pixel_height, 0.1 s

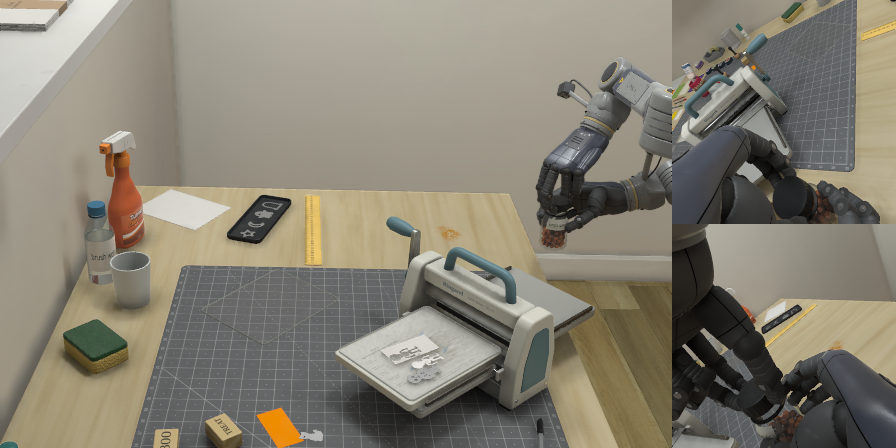R 425 726 1436, -69 37 -62, -67 0 74, 40, tips 16 21 124, 22 76 126, 4 77 126, -13 73 122, -28 73 109. L 416 684 1431, 0 100 0, 80 0 60, 32, tips 15 -20 124, 23 -67 126, 6 -65 126, -10 -43 56, -22 -42 50. Camera 845, 1 46 89, 100 -3 0

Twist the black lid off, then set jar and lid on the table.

R557220120500500500485t503538486i498477495m501489497r500496499l500500500 L556199164500500500485t503470492i497519494m500511496r500500500l500500500
